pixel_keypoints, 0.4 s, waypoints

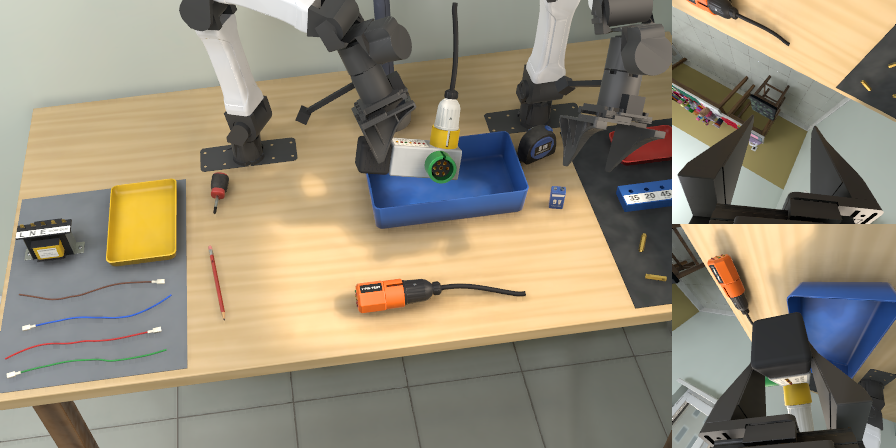R 71 -127 1545, 43 82 37, -11 -36 93, 56. L 402 -99 1395, -15 97 17, 95 10 30, 75. Camera 1250, -6 -66 -75

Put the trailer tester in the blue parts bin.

R524336523561413553556377535 L765294500
